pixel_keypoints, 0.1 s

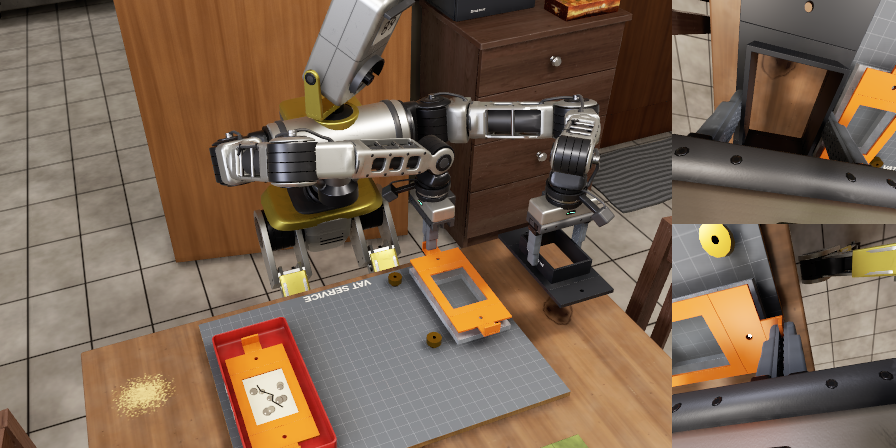R 193 37 1444, 5 80 60, -32 -55 77, 3. L 403 51 1298, 5 80 60, -95 23 -23, 79. Base. Camera 968, -5 -80 -60

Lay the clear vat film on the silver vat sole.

R594460505594534506590528503 L725460500694548501737530499 B500500500
